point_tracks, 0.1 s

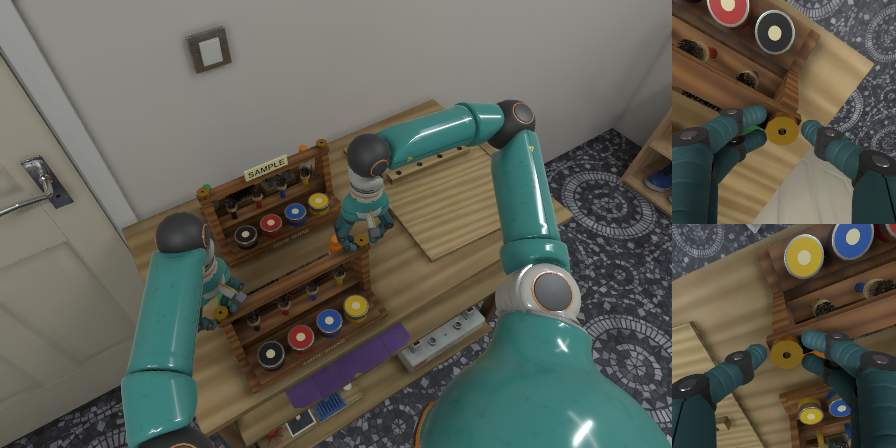R 55 32 915, 1 61 79, -97 19 -14, 29, tips 0 -23 145, 12 23 146, -12 23 147. L -212 163 818, 2 62 79, -53 68 -52, 29, tips 0 24 145, 12 -23 147, -12 -22 147. Base. Camera 924, -1 -61 -79
0: (364.3, 200.3, 0.820)
1: (373.1, 236.2, 0.918)
2: (350.1, 240.7, 0.912)
3: (0.000, -0.023, 0.145)
4: (0.012, 0.023, 0.146)
5: (-0.012, 0.023, 0.147)
10: (202.3, 277.9, 0.723)
11: (210.0, 322.5, 0.805)
12: (227.7, 301.6, 0.830)
13: (0.000, 0.024, 0.145)
14: (0.012, -0.023, 0.147)
15: (-0.012, -0.022, 0.147)
base: (0.000, 0.000, 0.000)

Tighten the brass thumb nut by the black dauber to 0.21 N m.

0: (364.2, 200.3, 0.820)
1: (371.1, 236.7, 0.918)
2: (352.0, 240.2, 0.913)
3: (0.000, -0.019, 0.145)
4: (0.012, 0.019, 0.146)
5: (-0.012, 0.018, 0.147)
10: (201.3, 278.0, 0.723)
11: (210.7, 320.5, 0.807)
12: (225.4, 303.7, 0.828)
13: (0.000, 0.020, 0.145)
14: (0.012, -0.018, 0.147)
15: (-0.012, -0.018, 0.147)
